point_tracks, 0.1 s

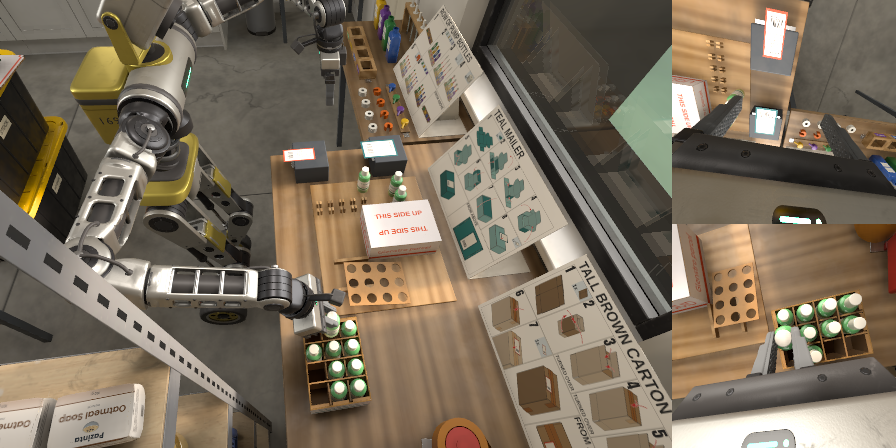R -11 201 791, 46 43 78, 14 83 -54, 21. L -22 -388 1036, -4 55 84, -8 -84 54, 110. Base. Camera 948, 4 -55 -84
0: (300.4, 301.5, 0.697)
1: (328.7, 306.9, 0.802)
2: (331.3, 325.0, 0.780)
10: (328.1, 46.0, 0.936)
11: (325.9, 72.3, 1.072)
12: (328.8, 101.3, 1.001)
base: (0.000, 0.000, 0.000)

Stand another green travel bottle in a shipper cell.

0: (300.7, 304.4, 0.710)
1: (328.7, 310.6, 0.813)
2: (330.9, 325.8, 0.794)
